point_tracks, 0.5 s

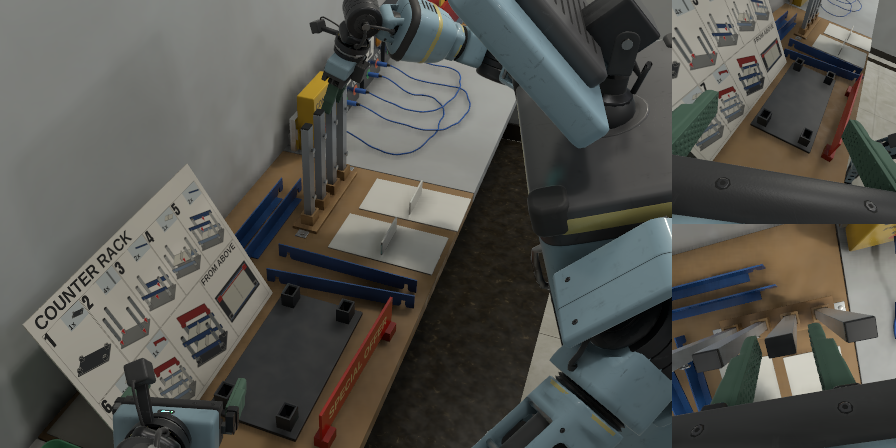R -8 -255 1529, -28 67 68, 38 -58 72, 43. L -178 201 911, 7 -25 97, 100 5 -6, 110. Base. Camera 986, -1 -78 -62
0: (347.8, 52.2, 1.447)
1: (325.1, 107.3, 1.507)
2: (336.8, 93.6, 1.552)
10: (162.1, 437.2, 0.795)
11: (242.9, 388.8, 0.907)
12: (139.3, 382.4, 0.915)
base: (0.000, 0.000, 0.000)

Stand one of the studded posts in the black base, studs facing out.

0: (343.8, 63.4, 1.464)
1: (321.5, 117.4, 1.524)
2: (333.1, 103.6, 1.569)
10: (162.1, 437.2, 0.795)
11: (242.9, 388.8, 0.907)
12: (139.3, 382.3, 0.914)
